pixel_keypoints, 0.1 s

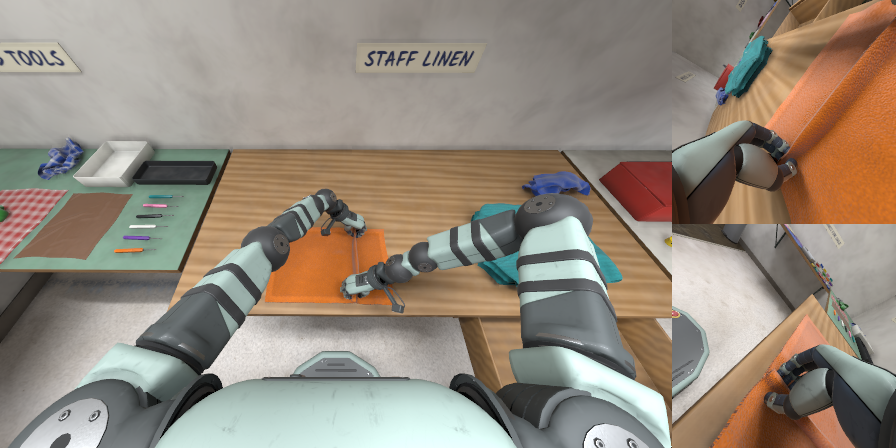R 58 220 703, 0 57 82, -100 -2 1, 19, tips 13 24 104, 18 55 105, 3 57 105, -10 57 102. L 64 39 831, 0 56 83, -100 -2 1, 4, tips 14 -37 100, 18 -51 103, 3 -54 103, -11 -54 102. Base. Head 0 55. Camera 1517, 0 -57 -82

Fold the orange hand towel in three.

R521584504523605503514606503t500501500i500498500m500496500r500497500 L519486502514515502518516502t502487494i499511497m500506499r500503500 B500500500 E500499
